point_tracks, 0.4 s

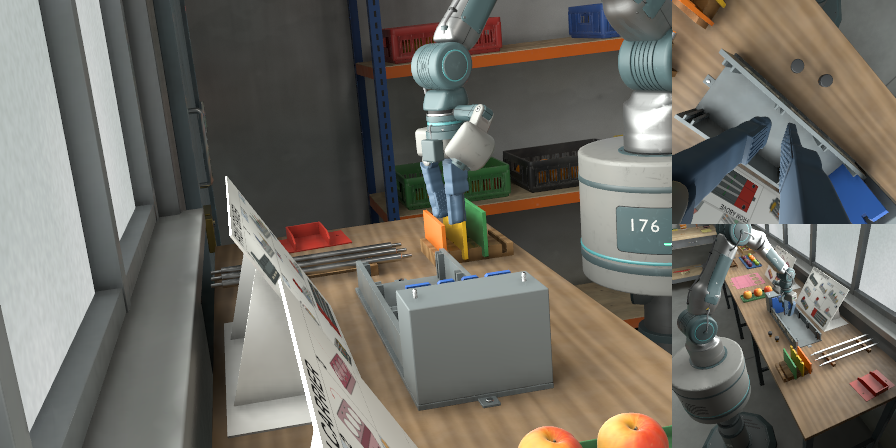R 199 -14 1369, 12 97 22, 55 12 -83, 18. Base. Camera 1343, -11 -96 -24
0: (447.5, 143.8, 1.342)
1: (446.4, 213.2, 1.385)
2: (461.4, 215.8, 1.353)
base: (0.000, 0.000, 0.000)

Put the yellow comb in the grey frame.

0: (447.7, 138.9, 1.446)
1: (444.3, 204.3, 1.485)
2: (463.2, 204.7, 1.464)
